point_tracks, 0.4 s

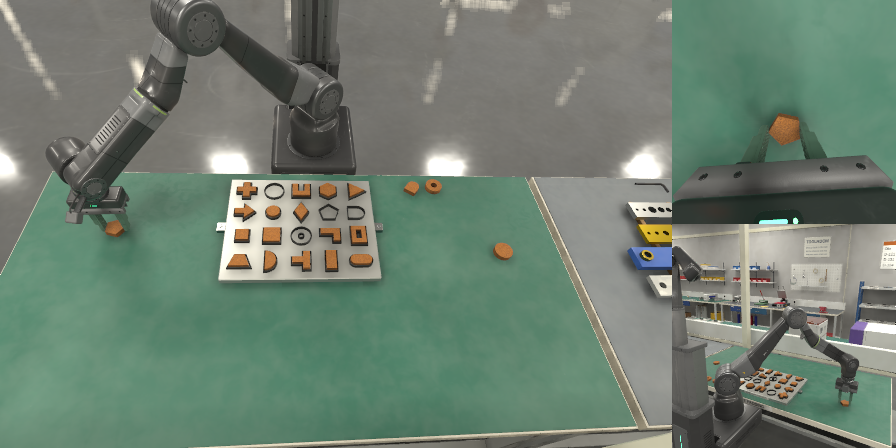R -548 3 981, -7 59 80, -99 3 -10, 42. Base. Camera 853, 7 -59 -80
0: (93.4, 192.6, 0.885)
1: (127.0, 223.9, 0.985)
2: (100.5, 224.6, 0.978)
base: (0.000, 0.000, 0.000)

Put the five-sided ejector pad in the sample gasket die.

0: (110.1, 179.0, 0.859)
1: (140.9, 212.3, 0.958)
2: (118.0, 213.4, 0.952)
